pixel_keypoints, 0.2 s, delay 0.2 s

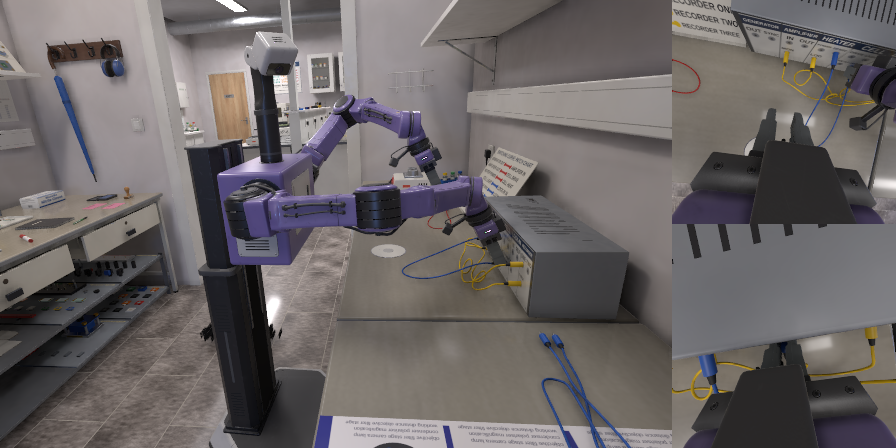R 435 96 993, 47 86 21, -15 31 -94, 11. L 311 -112 1134, 46 86 22, -14 31 -94, 23. Base. Camera 486, -6 -95 -31

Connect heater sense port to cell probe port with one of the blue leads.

R643495500658547505662557494 L584392500 B500500500
